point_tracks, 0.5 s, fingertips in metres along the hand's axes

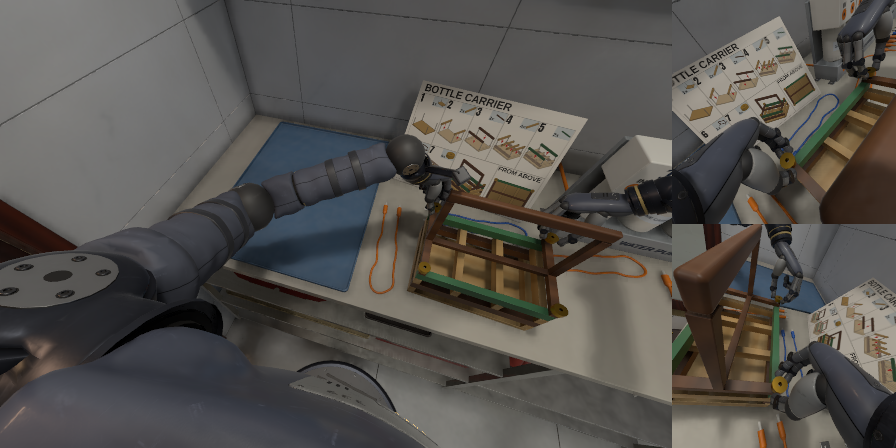R 502 27 597, -17 72 67, -76 -53 37, 21, tips 15 27 125, 24 63 126, 6 63 126, -10 40 66, -22 39 59. L 250 -47 647, 20 71 68, -69 59 -41, 20, tips 15 -28 125, 24 -64 126, 6 -64 126, -10 -40 66, -21 -39 60. Base. Head 25 55. Camera 643, 0 -57 -82
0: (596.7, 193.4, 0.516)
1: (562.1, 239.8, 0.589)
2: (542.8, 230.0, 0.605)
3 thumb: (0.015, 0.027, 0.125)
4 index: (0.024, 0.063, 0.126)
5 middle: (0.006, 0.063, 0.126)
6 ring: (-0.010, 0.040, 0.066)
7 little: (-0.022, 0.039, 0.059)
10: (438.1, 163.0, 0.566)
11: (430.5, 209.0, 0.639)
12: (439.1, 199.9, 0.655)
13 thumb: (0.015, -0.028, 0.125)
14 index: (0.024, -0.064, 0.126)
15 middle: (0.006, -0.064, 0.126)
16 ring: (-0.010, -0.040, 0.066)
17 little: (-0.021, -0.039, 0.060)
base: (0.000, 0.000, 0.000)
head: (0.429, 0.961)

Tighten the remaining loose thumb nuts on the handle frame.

0: (603.9, 197.7, 0.511)
1: (558.0, 239.7, 0.590)
2: (548.4, 231.9, 0.603)
3 thumb: (0.016, 0.037, 0.122)
4 index: (0.023, 0.058, 0.124)
5 middle: (0.006, 0.059, 0.123)
6 ring: (-0.010, 0.040, 0.061)
7 little: (-0.020, 0.039, 0.055)
10: (441.9, 161.0, 0.571)
11: (431.0, 206.1, 0.645)
12: (438.5, 202.9, 0.651)
13 thumb: (0.016, -0.043, 0.122)
14 index: (0.023, -0.058, 0.124)
15 middle: (0.006, -0.060, 0.124)
16 ring: (-0.009, -0.040, 0.061)
17 little: (-0.020, -0.040, 0.055)
head: (0.431, 0.959)
